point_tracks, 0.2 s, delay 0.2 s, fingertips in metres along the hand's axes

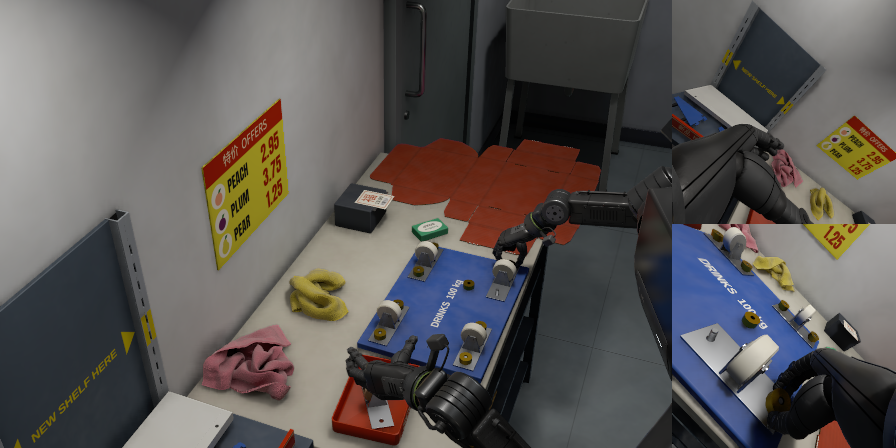R 433 99 1973, 4 83 56, -95 -14 29, 19, tips 11 23 104, 21 54 106, 5 55 105, -8 34 53, -17 33 48. L 73 195 1247, 1 -36 93, 96 -24 -11, 81, tips 13 10 103, 18 -89 104, 3 -89 105, -11 -90 102, -24 -88 86. Base. Camera 1249, -4 -83 -56
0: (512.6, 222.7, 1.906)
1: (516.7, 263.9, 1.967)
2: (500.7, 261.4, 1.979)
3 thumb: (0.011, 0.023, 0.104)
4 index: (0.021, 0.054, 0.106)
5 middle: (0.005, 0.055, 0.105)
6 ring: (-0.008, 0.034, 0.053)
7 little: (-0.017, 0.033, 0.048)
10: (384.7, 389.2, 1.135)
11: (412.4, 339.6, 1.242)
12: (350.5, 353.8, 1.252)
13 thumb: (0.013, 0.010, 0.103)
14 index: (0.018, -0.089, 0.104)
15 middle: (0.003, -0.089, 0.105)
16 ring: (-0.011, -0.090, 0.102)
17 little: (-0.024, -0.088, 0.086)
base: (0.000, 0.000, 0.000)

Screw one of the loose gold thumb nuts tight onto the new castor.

0: (512.7, 222.3, 1.905)
1: (512.7, 264.2, 1.965)
2: (504.9, 260.1, 1.980)
3 thumb: (0.017, 0.049, 0.094)
4 index: (0.018, 0.038, 0.100)
5 middle: (0.005, 0.041, 0.099)
6 ring: (-0.008, 0.034, 0.051)
7 little: (-0.017, 0.033, 0.045)
10: (384.5, 389.9, 1.134)
11: (412.3, 340.1, 1.241)
12: (350.3, 354.3, 1.252)
